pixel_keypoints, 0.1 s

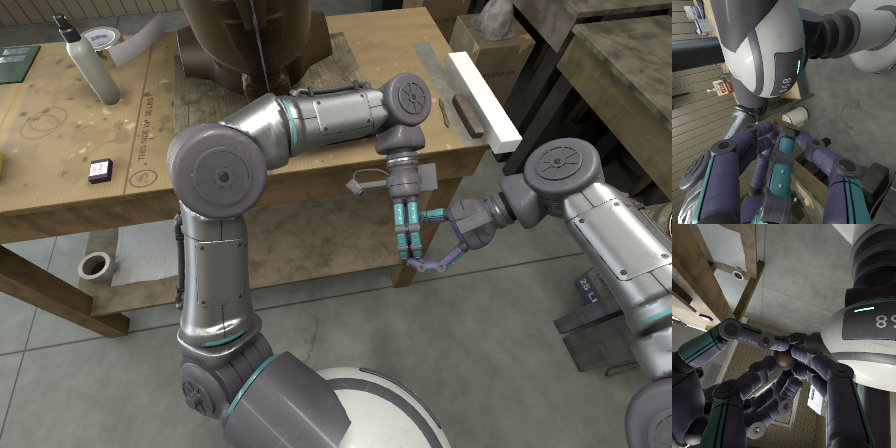R 92 32 415, -77 44 45, 41 89 -17, 11, tips 0 -11 96, 8 11 96, -8 11 96. L 91 30 416, 11 99 2, 26 -5 96, 19, tips 0 16 96, 8 -14 97, -8 -15 97. Camera 523, 0 -53 -85

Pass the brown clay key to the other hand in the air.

R673469500571527498578550502t500509496i500493497m500491497 L563388500574534490573538510t500495500i500505500m500505500
